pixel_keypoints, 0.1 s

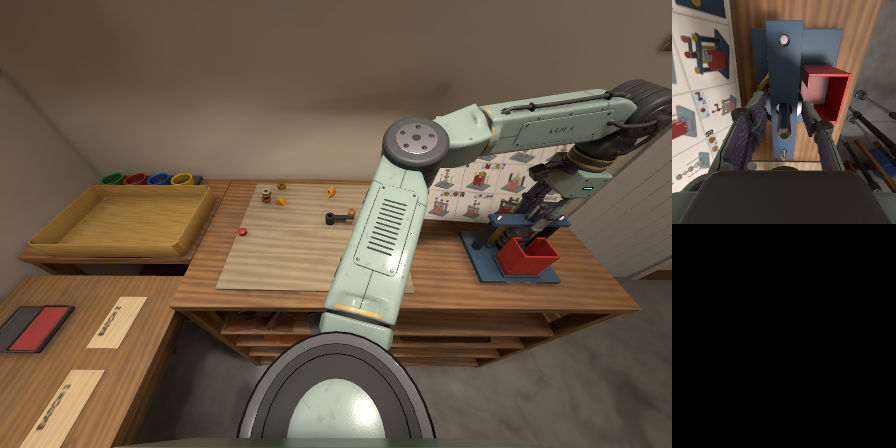R 473 -19 538, 0 66 75, -1 75 -66, 46. Base. Head 0 49. Camera 1337, 0 -66 -75

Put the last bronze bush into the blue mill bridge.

R737416478689465482705496481
